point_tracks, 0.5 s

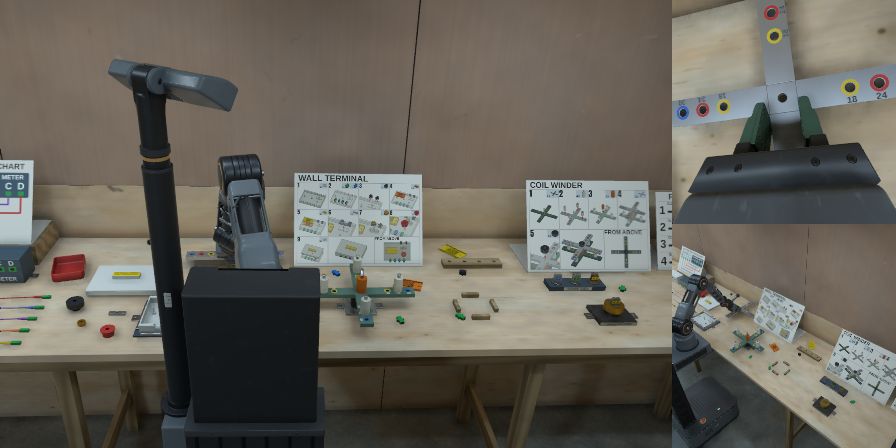R -320 96 1843, -8 33 94, 100 -1 9, 36. Base. Camera 978, 4 -89 -45
0: (230.4, 242.1, 1.730)
1: (224.9, 253.6, 1.841)
2: (242.6, 253.4, 1.846)
base: (0.000, 0.000, 0.000)

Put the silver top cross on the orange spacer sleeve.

0: (245.1, 213.7, 1.656)
1: (238.2, 227.8, 1.764)
2: (252.8, 226.2, 1.772)
